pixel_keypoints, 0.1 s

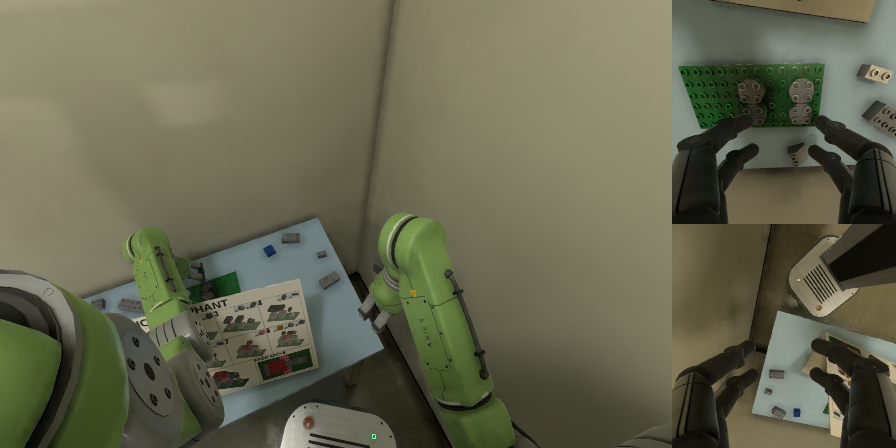R 107 174 633, 0 58 81, -76 53 -38, 60, tips 18 -38 146, 18 37 147, -18 37 147, -18 -38 147. L -453 180 929, -4 51 86, -94 27 -21, 65, tips 19 40 147, 18 -41 147, -18 -37 147, -18 37 147. Base. Camera 929, 0 -58 -81

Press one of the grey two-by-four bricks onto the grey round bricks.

R560587500564605502536643498t500499500i500500500m500500500r500499500 L351560496353587500379580492t500500500i500500500m500497500r500503500 B500500500
